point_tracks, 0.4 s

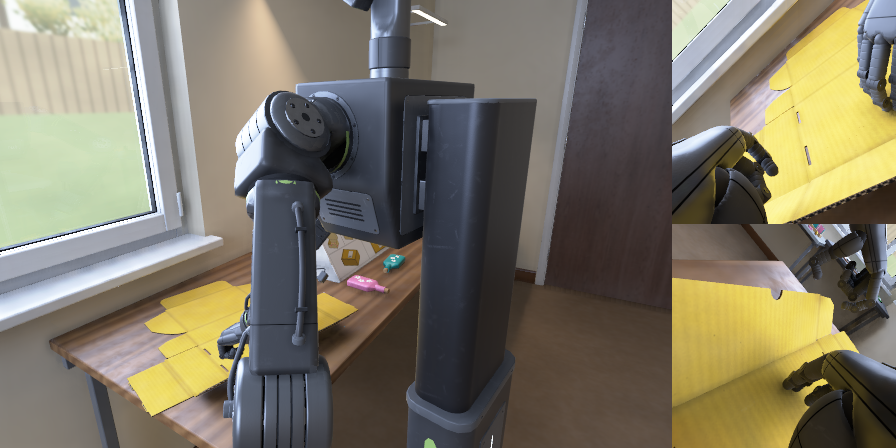R -135 269 967, -6 95 31, -42 26 -87, 81, tips 15 -5 104, 18 86 105, 8 92 105, -11 86 102, -23 84 88. L -185 276 778, -4 94 33, 85 20 -48, 32, tips 12 -9 91, 13 -69 91, 5 -37 62, -8 -33 56, -18 -33 50. Base. Camera 552, -1 -96 -29
0: (281.3, 287.7, 0.930)
1: (291.1, 321.3, 1.010)
2: (269.3, 341.6, 0.923)
3: (0.015, -0.005, 0.104)
4: (0.018, 0.086, 0.105)
5: (0.008, 0.092, 0.105)
6: (-0.011, 0.086, 0.102)
7: (-0.023, 0.084, 0.088)
10: (240.0, 308.9, 0.738)
11: (252.2, 365.8, 0.766)
12: (233.2, 356.2, 0.791)
13: (0.012, -0.009, 0.091)
14: (0.013, -0.069, 0.091)
15: (0.005, -0.037, 0.062)
16: (-0.008, -0.033, 0.056)
17: (-0.018, -0.033, 0.050)
base: (0.000, 0.000, 0.000)

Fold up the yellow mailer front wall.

0: (288.3, 290.5, 0.909)
1: (297.5, 324.5, 0.990)
2: (276.5, 345.7, 0.902)
3: (0.013, -0.007, 0.105)
5: (0.004, 0.086, 0.105)
7: (-0.024, 0.086, 0.087)
10: (238.7, 325.8, 0.723)
11: (250.7, 383.7, 0.749)
12: (231.1, 373.5, 0.773)
13: (0.013, -0.009, 0.090)
14: (0.013, -0.070, 0.091)
15: (0.006, -0.037, 0.062)
16: (-0.008, -0.033, 0.055)
17: (-0.017, -0.032, 0.050)
